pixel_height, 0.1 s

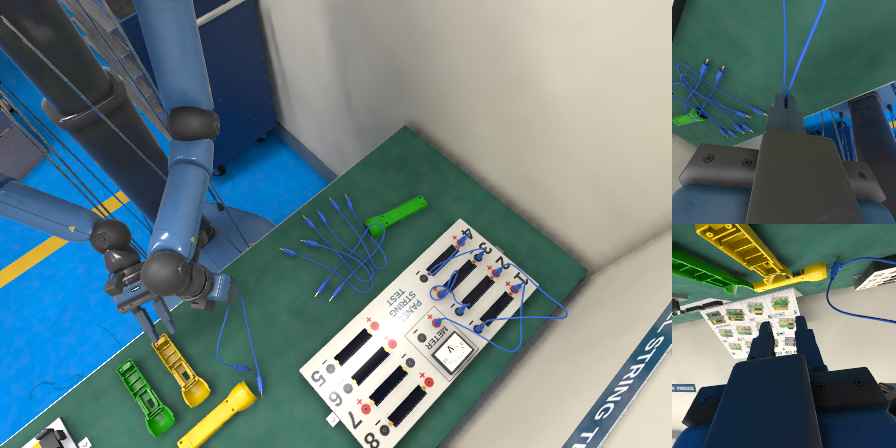R -370 889 180, 43 50 -76, 87 0 49, 27. L -230 867 255, 24 96 13, -96 22 16, 2. Base. Camera 1011, -1 90 44, 100 1 0

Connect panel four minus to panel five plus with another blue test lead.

R162331122 L230286108511500506498 B500500500
